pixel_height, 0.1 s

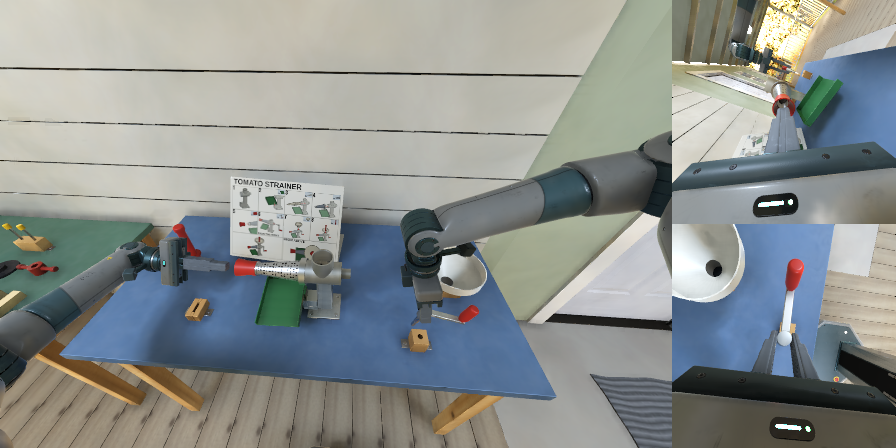R 218 540 305, 23 97 -5, -9 -3 -100, 25. L -314 517 430, 100 5 -8, -9 87 -49, 0. Base. Camera 689, 0 64 76, 100 0 0

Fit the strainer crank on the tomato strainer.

R414302151501503535485 L217260180505500530540 B500500500
